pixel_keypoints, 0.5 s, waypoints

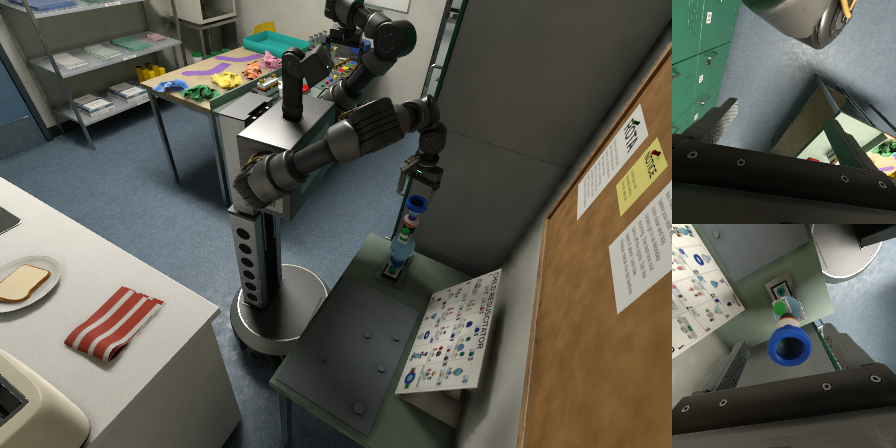R 252 -91 1080, -8 72 69, -76 -50 42, 94. L 27 -609 1273, -9 60 80, -96 -26 8, 110. Base. Camera 1807, 9 -71 -69

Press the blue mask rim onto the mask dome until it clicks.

R570431439577492443545466445 L510208499490253499523264499 B500500500
